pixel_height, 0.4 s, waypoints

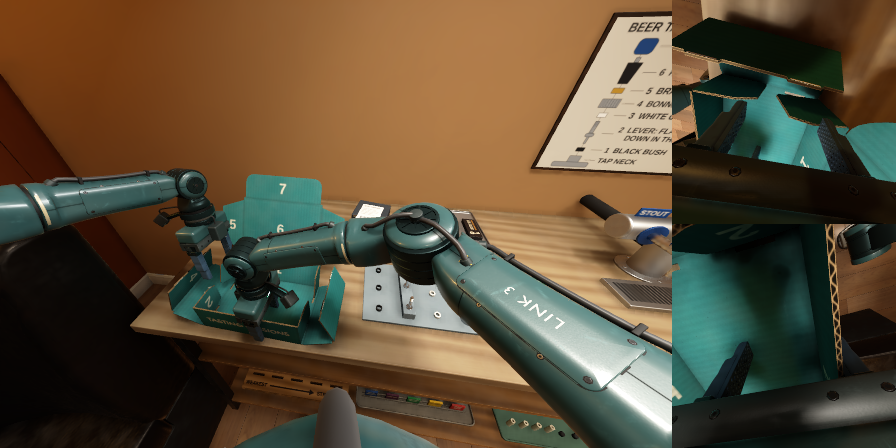R -166 499 297, -1 100 2, -20 2 -98, 74. L -299 415 402, 7 99 -12, 19 11 98, 80. Base. Camera 513, 0 59 81, 100 0 0

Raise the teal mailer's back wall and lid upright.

R267320004498501500498 L211276080513499497499
